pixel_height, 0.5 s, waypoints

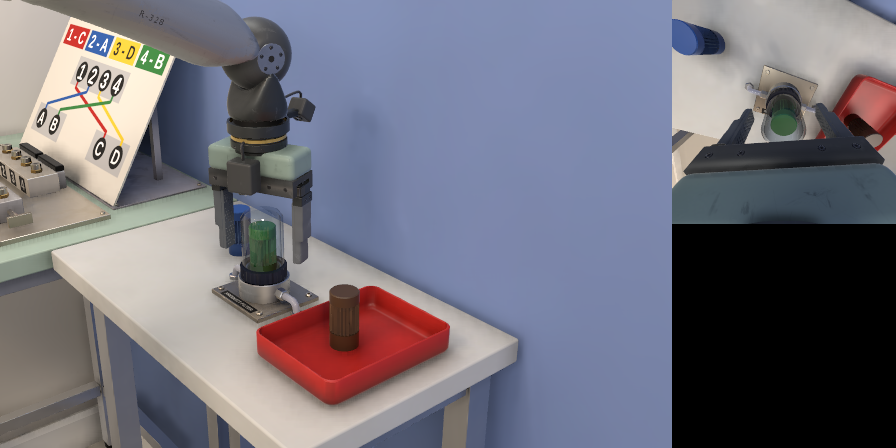R -86 373 842, 0 100 0, 90 0 -44, 90. Camera 444, 0 38 92, 100 0 0

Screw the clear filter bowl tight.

R258189139503497498500
